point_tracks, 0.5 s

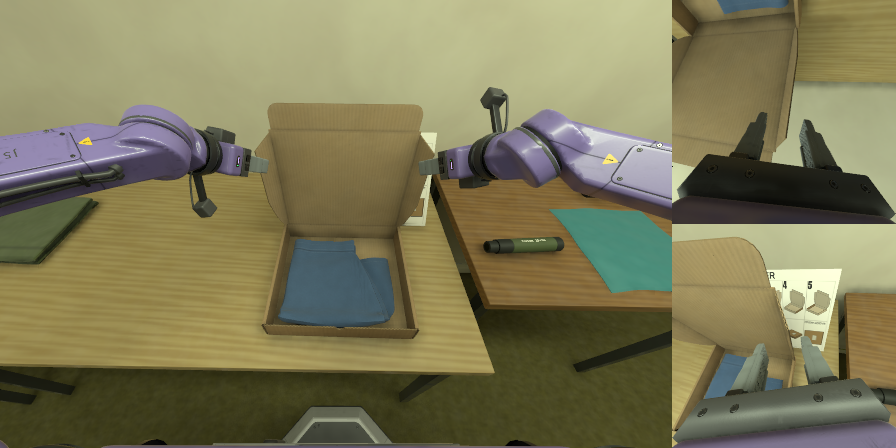R 208 -121 512, -23 -13 96, 96 -22 20, 47. L -178 -127 519, 26 -12 96, -94 -24 22, 47. Base. Head 0 48. Camera 641, 0 -67 -74
0: (482.0, 157.5, 0.396)
1: (421.2, 167.4, 0.505)
2: (449.6, 161.8, 0.519)
10: (207.0, 154.0, 0.404)
11: (236.4, 159.3, 0.526)
12: (264.1, 165.4, 0.512)
base: (0.000, 0.000, 0.000)
head: (0.002, 0.839)

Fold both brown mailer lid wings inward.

0: (509.8, 164.3, 0.424)
1: (436.9, 172.1, 0.511)
2: (456.1, 160.7, 0.538)
10: (178.8, 160.6, 0.432)
11: (229.6, 157.9, 0.544)
12: (248.4, 169.5, 0.516)
